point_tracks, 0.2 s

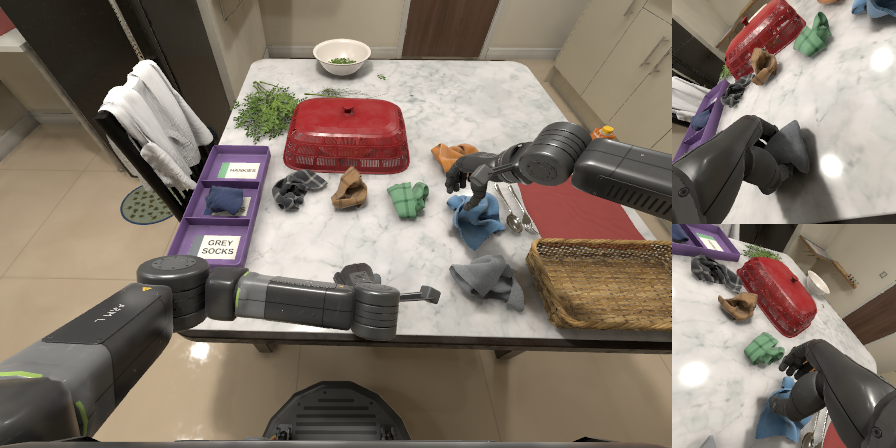R 272 -60 647, 0 60 80, -34 -75 56, 40, tips 15 20 124, 21 74 125, 4 74 125, -12 75 122, -28 77 109. L 56 161 662, 0 60 80, 17 79 -59, 13, tips 16 -38 122, 21 -64 125, 4 -67 125, -12 -65 122, -28 -67 109. Base. Head 0 52. Camera 643, 0 -60 -80
0: (480.6, 152.2, 0.551)
1: (467.2, 205.3, 0.630)
2: (451.5, 186.2, 0.664)
3: (0.015, 0.020, 0.124)
4: (0.021, 0.074, 0.125)
5: (0.004, 0.074, 0.125)
6: (-0.012, 0.075, 0.122)
7: (-0.028, 0.077, 0.109)
10: (364.0, 269.7, 0.566)
11: (361.5, 302.0, 0.652)
12: (358.3, 288.2, 0.671)
13: (0.016, -0.038, 0.122)
14: (0.021, -0.064, 0.125)
15: (0.004, -0.067, 0.125)
16: (-0.012, -0.065, 0.122)
17: (-0.028, -0.067, 0.109)
base: (0.000, 0.000, 0.000)
head: (0.001, 0.906)

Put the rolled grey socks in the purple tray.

0: (480.5, 152.2, 0.551)
1: (467.3, 205.3, 0.630)
2: (451.5, 186.2, 0.664)
7: (-0.028, 0.076, 0.109)
10: (364.0, 268.3, 0.563)
11: (360.9, 298.5, 0.653)
12: (358.9, 290.2, 0.665)
13: (0.016, -0.043, 0.120)
14: (0.021, -0.061, 0.124)
15: (0.004, -0.064, 0.124)
16: (-0.012, -0.063, 0.122)
17: (-0.028, -0.065, 0.109)
head: (-0.001, 0.904)
